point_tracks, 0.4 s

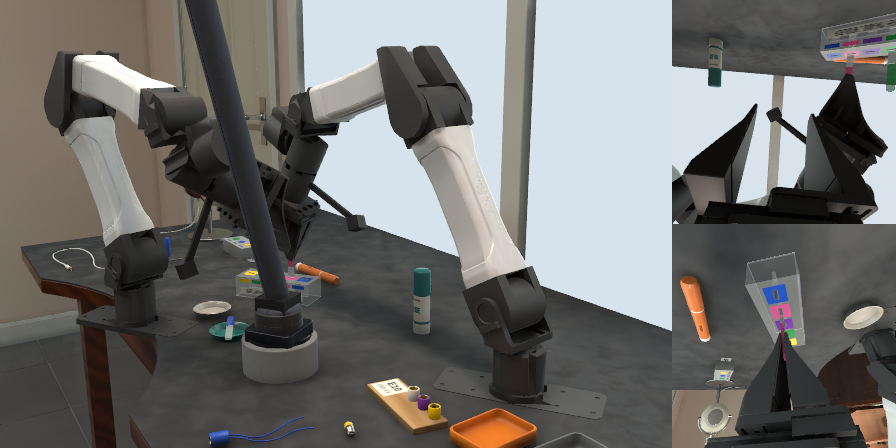R -74 50 1213, -38 85 38, -40 22 -89, 2. L -92 24 1069, 73 36 58, -50 -30 81, 55. Camera 1204, -2 -97 -23
0: (317.1, 191.1, 1.167)
1: (293.9, 250.8, 1.222)
2: (287.9, 254.1, 1.203)
10: (205.9, 209.1, 0.999)
11: (262.5, 231.4, 1.100)
12: (284.3, 247.4, 1.038)

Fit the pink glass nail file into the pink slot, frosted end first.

0: (317.2, 191.1, 1.167)
1: (298.1, 248.6, 1.235)
2: (284.4, 256.3, 1.191)
10: (205.9, 209.2, 1.000)
11: (262.4, 231.5, 1.100)
12: (284.3, 247.5, 1.039)
